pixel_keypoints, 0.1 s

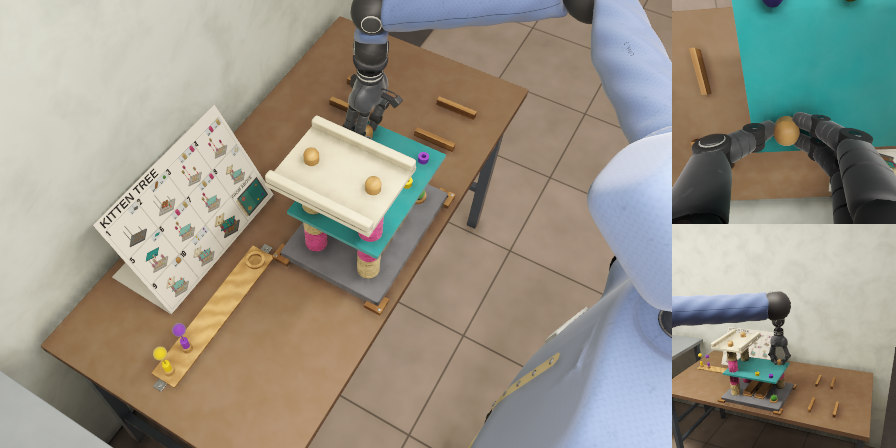R 77 -231 1712, 1 56 83, -62 65 -43, 21, tips 0 -22 176, 15 20 177, -15 23 177. Base. Camera 1501, -1 -56 -83

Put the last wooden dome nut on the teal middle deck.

R532307500535356497526362504t500512495i500491498m500489497 B500500500
